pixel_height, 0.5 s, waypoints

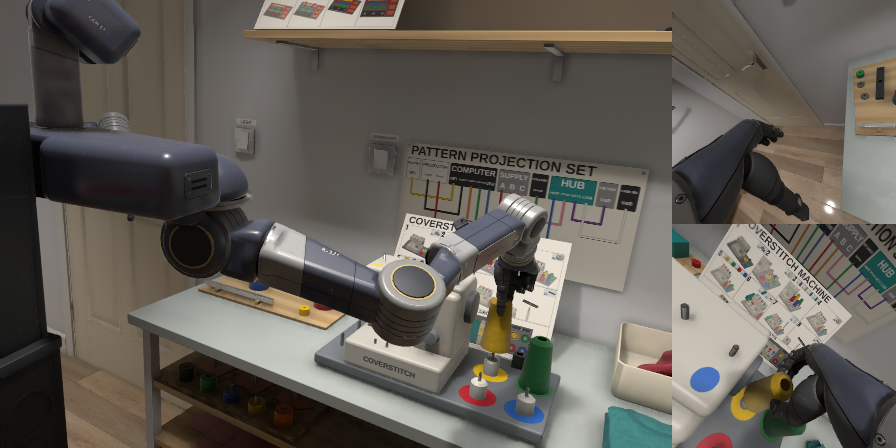R 362 396 950, 0 100 1, 42 -1 91, 34, tips 15 23 124, 24 72 125, 6 71 125, -10 43 56, -22 41 51. L -489 328 1255, 0 100 0, 18 0 -98, 96, tips 15 12 123, 21 -106 124, 4 -106 125, -13 -107 122, -28 -104 102. Base. Camera 579, 2 25 97, 100 -6 0

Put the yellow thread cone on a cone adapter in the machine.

R500311169499502501486t502522494i498488497m500490496r500500500l500500500 L135210251500500501500 B500500500
